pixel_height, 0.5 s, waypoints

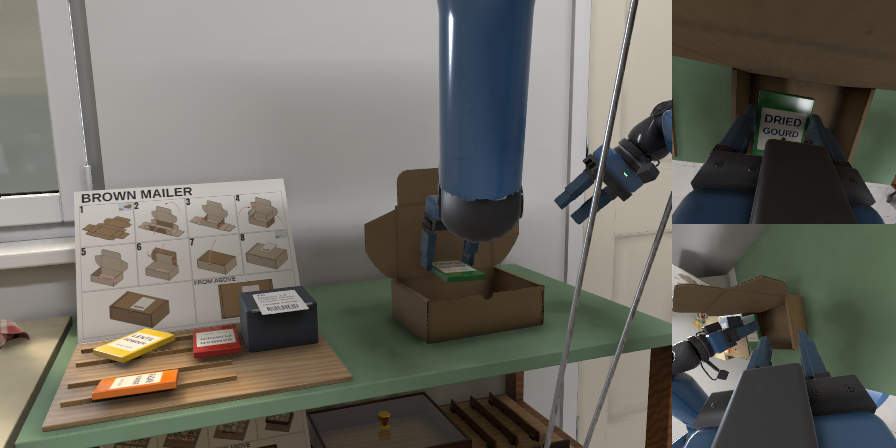R 436 173 1067, -68 69 22, 73 64 24, 40. L 198 255 1037, -8 96 25, 96 1 26, 74. Base. Camera 376, -1 17 99, 100 4 0

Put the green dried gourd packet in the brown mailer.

R570208203500500500500 L460258118500499499493 B501500500
